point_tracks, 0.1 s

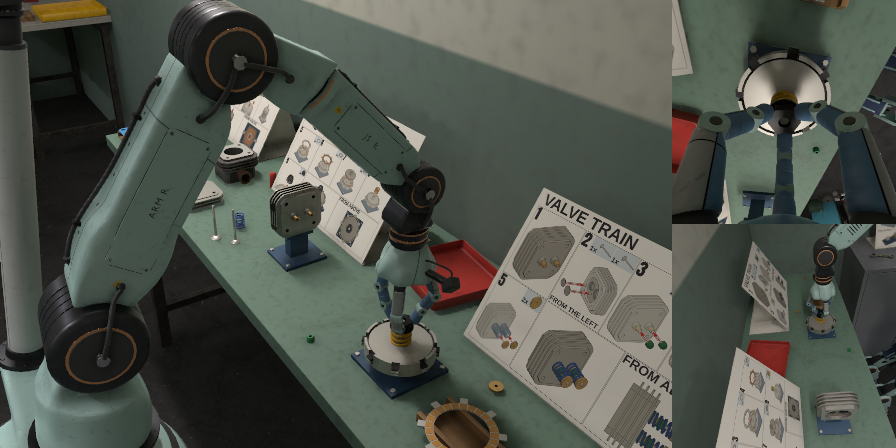R 109 156 1064, -1 87 50, -98 10 -18, 25, tips 0 -21 146, 19 10 146, -17 11 146. Base. Camera 769, 1 -87 -50
0: (405.8, 256.3, 1.004)
1: (414.5, 315.6, 1.068)
2: (388.1, 319.1, 1.060)
3: (0.000, -0.021, 0.146)
4: (0.019, 0.010, 0.146)
5: (-0.017, 0.011, 0.146)
base: (0.000, 0.000, 0.000)

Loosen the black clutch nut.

0: (405.7, 256.5, 1.003)
1: (416.2, 316.9, 1.065)
2: (386.5, 318.2, 1.062)
3: (0.000, -0.024, 0.146)
4: (0.021, 0.012, 0.146)
5: (-0.020, 0.012, 0.146)
